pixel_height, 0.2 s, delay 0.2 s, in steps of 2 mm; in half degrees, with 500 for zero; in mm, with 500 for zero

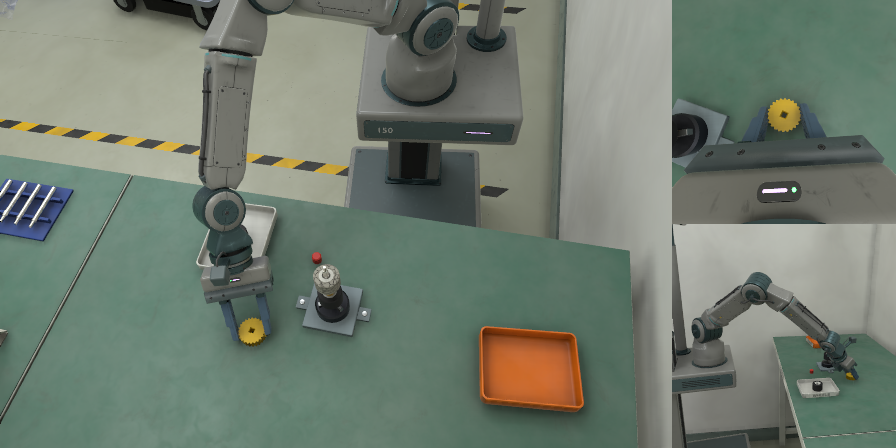R -222 882 359, 11 79 -60, -99 1 -17, 45. Camera 1702, -7 84 54, 100 8 0

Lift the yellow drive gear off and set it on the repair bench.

R250328410500500500517
